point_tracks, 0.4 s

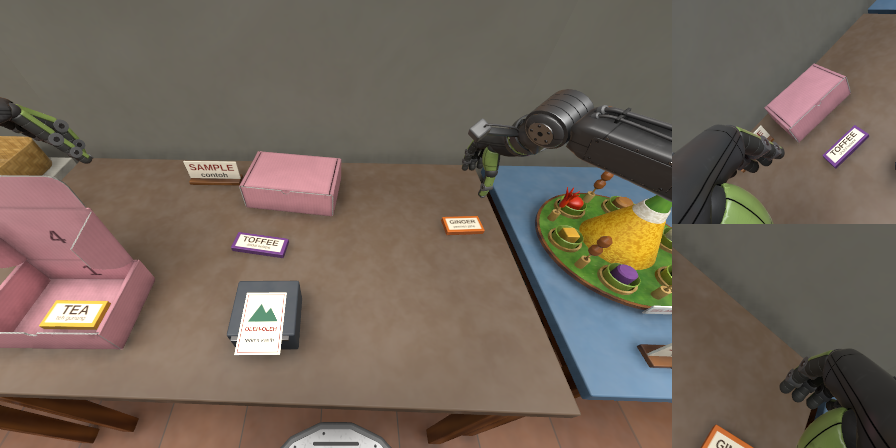R 304 -101 653, 0 66 75, -5 -75 66, 73, tips 15 3 124, 21 91 126, 4 91 126, -13 92 122, -28 92 108. L -377 -57 378, 15 70 69, -43 68 -59, 96, tips 15 12 123, 21 -104 125, 4 -107 125, -13 -107 122, -28 -103 103. Base. Head 0 49. Camera 593, 0 -66 -75
0: (496.7, 127.1, 0.564)
1: (482.3, 191.2, 0.622)
2: (467.0, 163.6, 0.684)
3: (0.015, 0.003, 0.124)
4: (0.021, 0.091, 0.126)
5: (0.004, 0.091, 0.126)
6: (-0.013, 0.092, 0.122)
7: (-0.028, 0.092, 0.108)
10: (-66.1, 79.4, 0.295)
11: (-14.9, 207.7, 0.343)
12: (79.8, 153.1, 0.412)
13: (0.015, 0.012, 0.123)
14: (0.021, -0.104, 0.125)
15: (0.004, -0.107, 0.125)
16: (-0.013, -0.107, 0.122)
17: (-0.028, -0.103, 0.103)
base: (0.000, 0.000, 0.000)
head: (0.001, 0.850)

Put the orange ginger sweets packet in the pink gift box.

0: (496.0, 126.9, 0.564)
1: (481.8, 191.1, 0.622)
2: (466.6, 163.4, 0.684)
5: (0.004, 0.092, 0.126)
10: (-66.4, 79.8, 0.295)
11: (-15.3, 207.8, 0.344)
12: (79.4, 153.3, 0.413)
14: (0.021, -0.105, 0.124)
15: (0.004, -0.106, 0.126)
17: (-0.028, -0.105, 0.102)
base: (0.008, -0.029, 0.001)
